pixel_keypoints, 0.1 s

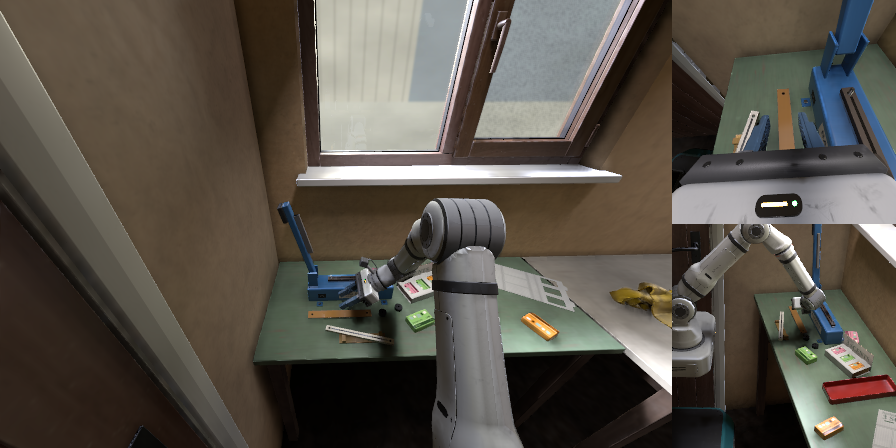R 23 255 757, -79 53 29, -3 -51 86, 40. Camera 688, 0 -86 -51

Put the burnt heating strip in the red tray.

R540565491510601490508581491
